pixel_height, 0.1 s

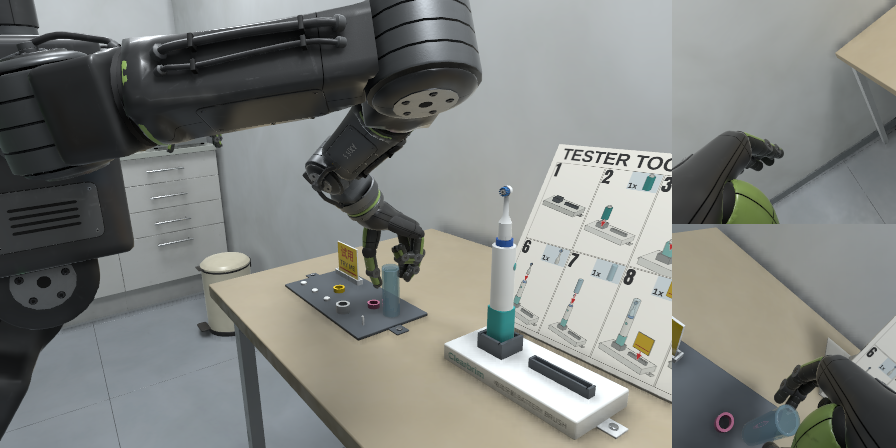R 74 304 735, 0 100 -1, 86 1 52, 38, tips 15 20 124, 23 74 125, 6 73 125, -10 40 66, -21 40 60. L -350 127 1188, 0 100 0, -85 0 -53, 96, tips 15 12 123, 21 -106 124, 4 -106 125, -13 -107 122, -28 -104 102. Base. Camera 379, -1 28 96, 100 5 0

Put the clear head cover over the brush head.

R390274075500500500492t500504500i500496500m500496500r500500500l499500500 L194144252 B500500500
